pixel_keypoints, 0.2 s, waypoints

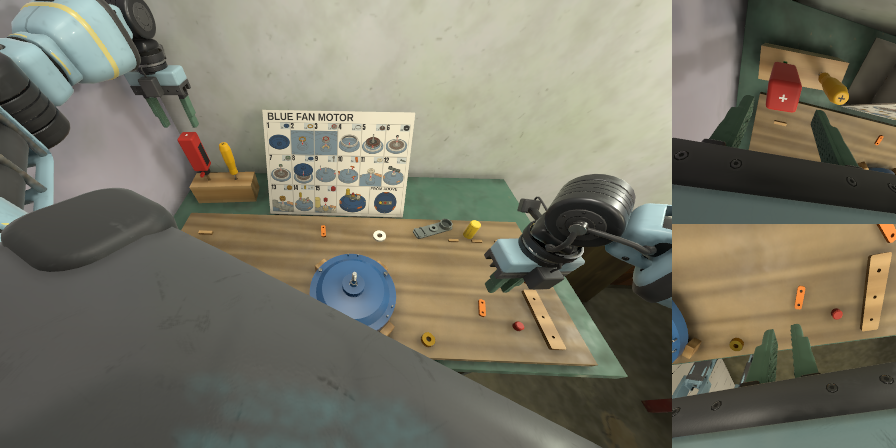R 310 116 456, -1 64 77, 100 -2 2, 17. L -405 -265 622, 0 65 76, 100 0 0, 65. Base. Camera 573, 0 -64 -77

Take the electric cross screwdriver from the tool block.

R702537500 L324288538365360533333361532 B500500500
